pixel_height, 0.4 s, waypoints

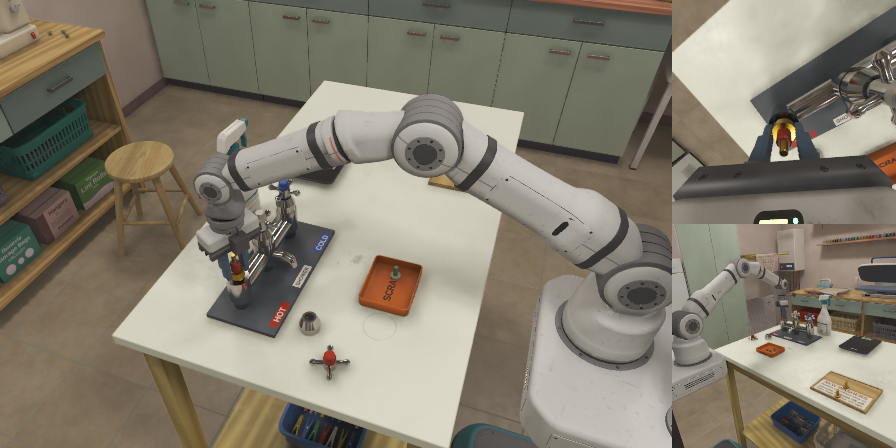R -213 782 755, -1 100 0, 74 0 67, 30. Base. Camera 900, -1 66 75, 100 1 0

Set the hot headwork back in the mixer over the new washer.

R235268118499604500491 B500500500
